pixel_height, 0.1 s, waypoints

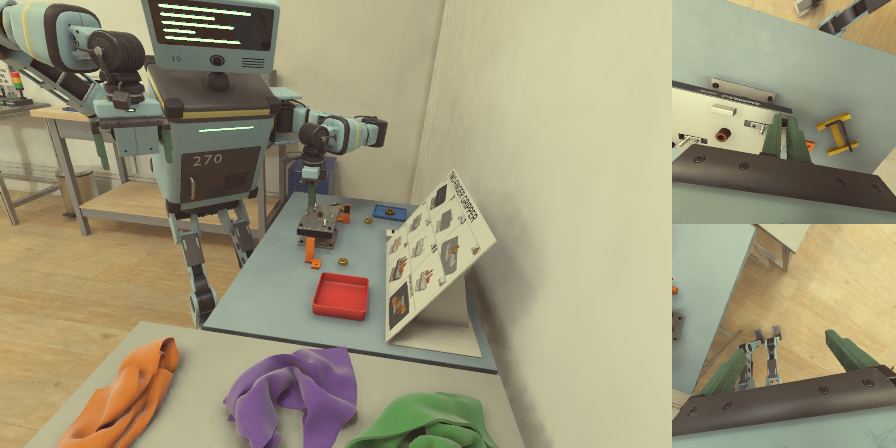R -408 237 727, 0 100 0, -80 0 -60, 110. L -49 439 1040, 1 100 0, 11 0 99, 9. Base. Camera 531, 3 45 89, 100 -7 0

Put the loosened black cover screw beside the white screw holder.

R137159294500500500500 L311200091500441500491 B500500500
